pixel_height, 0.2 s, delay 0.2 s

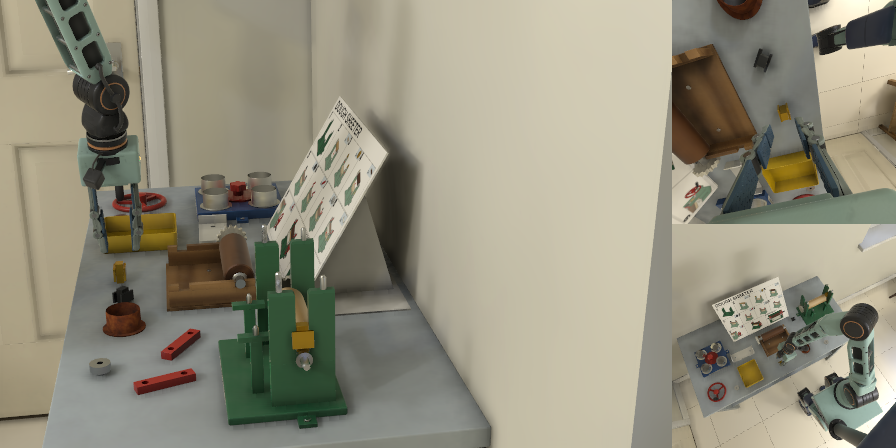R -374 575 1567, -3 97 25, -99 1 -17, 40. Base. Camera 658, 0 33 94, 100 1 0

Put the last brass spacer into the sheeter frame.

R116250059500501500500
